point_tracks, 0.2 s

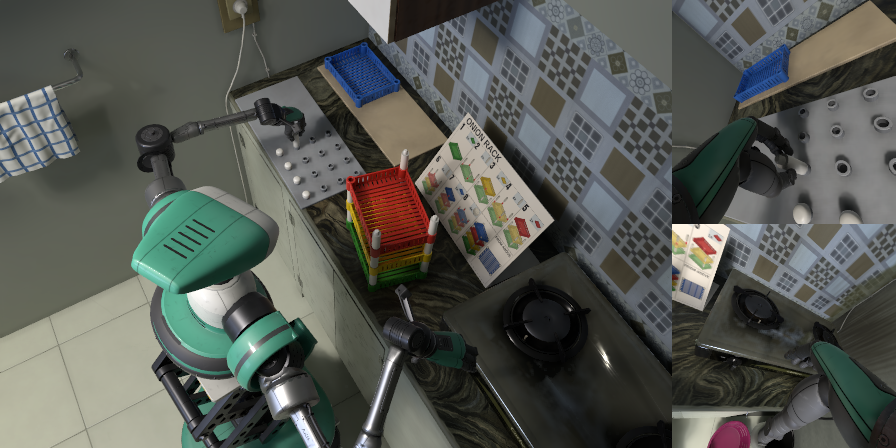R 235 294 1349, 1 54 84, 99 -10 5, 96, tips 15 -12 123, 21 106 124, 4 106 125, -13 107 122, -28 104 102. L -134 -292 1993, 1 53 85, -58 69 -43, 16, tips 15 -31 124, 24 -62 126, 6 -62 125, -10 -40 66, -22 -39 59. Base. Camera 2438, -1 -54 -84
0: (448.7, 334.8, 1.248)
1: (415.0, 358.2, 1.347)
2: (466.5, 352.6, 1.352)
3: (0.015, -0.012, 0.123)
4: (0.021, 0.106, 0.124)
5: (0.004, 0.106, 0.125)
6: (-0.013, 0.107, 0.122)
7: (-0.028, 0.104, 0.102)
10: (291.5, 108.7, 1.892)
11: (290.8, 137.5, 1.986)
12: (297.6, 130.5, 2.001)
13: (0.015, -0.031, 0.124)
14: (0.024, -0.062, 0.126)
15: (0.006, -0.062, 0.125)
16: (-0.010, -0.040, 0.066)
17: (-0.022, -0.039, 0.059)
base: (0.000, 0.000, 0.000)

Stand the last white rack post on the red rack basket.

0: (448.7, 334.8, 1.248)
1: (415.1, 358.2, 1.347)
2: (466.6, 352.5, 1.352)
10: (291.5, 108.3, 1.891)
11: (292.3, 135.6, 1.988)
12: (296.0, 131.7, 1.996)
13: (0.017, -0.048, 0.118)
14: (0.023, -0.055, 0.123)
15: (0.005, -0.056, 0.122)
16: (-0.010, -0.040, 0.063)
17: (-0.021, -0.039, 0.056)
